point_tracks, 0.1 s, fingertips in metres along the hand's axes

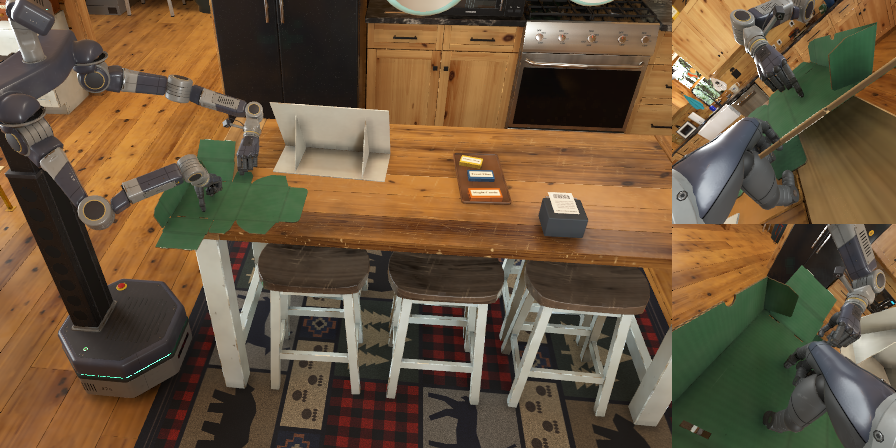R -444 -83 1967, 2 78 63, 12 -63 77, 49, tips 16 2 124, 15 89 125, 6 43 72, -10 40 64, -21 40 58. L -338 -185 2112, -1 92 39, 12 -38 92, 19, tips 17 -22 107, 17 -70 108, 6 -44 74, -10 -40 66, -22 -39 60. Base. Camera 1170, -2 -78 -62
0: (200.9, 170.2, 1.891)
1: (203.8, 205.1, 1.940)
2: (209.7, 193.3, 1.993)
3 thumb: (0.016, 0.002, 0.124)
4 index: (0.015, 0.089, 0.125)
5 middle: (0.006, 0.043, 0.072)
6 ring: (-0.010, 0.040, 0.064)
7 little: (-0.021, 0.040, 0.058)
10: (242.4, 141.8, 2.066)
11: (245.4, 171.8, 2.130)
12: (242.6, 175.0, 2.094)
13 thumb: (0.017, -0.022, 0.107)
14 index: (0.017, -0.070, 0.108)
15 middle: (0.006, -0.044, 0.074)
16 ring: (-0.010, -0.040, 0.066)
17 little: (-0.022, -0.039, 0.060)
base: (0.000, 0.000, 0.000)

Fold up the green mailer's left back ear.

0: (202.1, 175.0, 1.902)
1: (204.6, 209.7, 1.950)
2: (210.3, 198.2, 2.003)
3 thumb: (0.015, 0.005, 0.124)
4 index: (0.015, 0.090, 0.126)
6 ring: (-0.010, 0.041, 0.064)
7 little: (-0.021, 0.039, 0.058)
10: (242.8, 138.1, 2.062)
11: (244.4, 169.8, 2.112)
12: (241.5, 171.6, 2.075)
13 thumb: (0.017, -0.023, 0.107)
17 little: (-0.021, -0.039, 0.060)
base: (0.000, 0.000, -0.001)
